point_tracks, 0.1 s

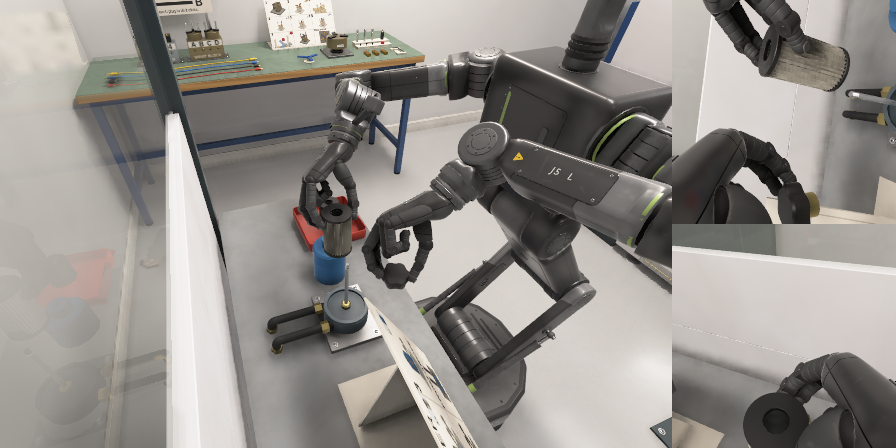R -1 -12 662, 25 96 13, -91 28 -30, 49, tips 15 13 125, 24 78 125, 6 77 126, -10 43 56, -22 42 51. L 95 75 574, -12 98 16, 98 15 -16, 35, tips 15 -20 124, 24 -70 125, 6 -71 125, -10 -43 56, -22 -42 51. Base. Camera 709, 0 -75 -66
0: (317.6, 152.6, 0.647)
1: (351.5, 211.7, 0.672)
2: (317.1, 222.0, 0.652)
3: (0.015, 0.013, 0.125)
4: (0.024, 0.078, 0.125)
5: (0.006, 0.077, 0.126)
6: (-0.010, 0.043, 0.056)
7: (-0.022, 0.042, 0.051)
10: (405.7, 195.4, 0.555)
11: (411.9, 273.0, 0.569)
12: (377.1, 267.2, 0.578)
13: (0.015, -0.020, 0.124)
14: (0.024, -0.070, 0.125)
15: (0.006, -0.071, 0.125)
16: (-0.010, -0.043, 0.056)
17: (-0.022, -0.042, 0.051)
base: (0.000, 0.000, 0.000)

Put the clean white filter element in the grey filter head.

0: (325.6, 160.1, 0.631)
1: (357.8, 220.5, 0.655)
2: (330.9, 229.9, 0.638)
3: (0.017, 0.030, 0.122)
4: (0.023, 0.069, 0.124)
5: (0.006, 0.070, 0.124)
7: (-0.021, 0.042, 0.051)
10: (405.9, 195.5, 0.554)
11: (407.4, 272.4, 0.570)
12: (381.8, 268.2, 0.577)
13: (0.017, -0.052, 0.114)
14: (0.022, -0.054, 0.120)
15: (0.006, -0.056, 0.120)
